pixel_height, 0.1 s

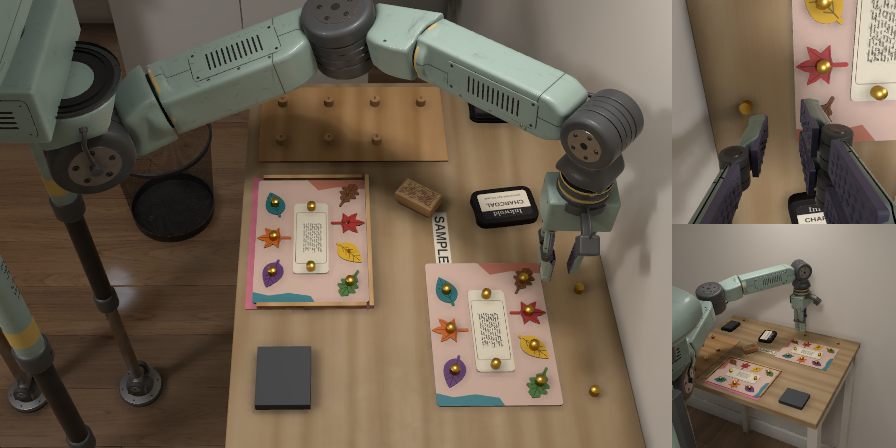R 299 947 676, 2 100 -1, -100 2 5, 24. Base. Camera 1016, 0 79 61, 100 0 0

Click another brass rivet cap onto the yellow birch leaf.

R584266055501500498500 B500500500
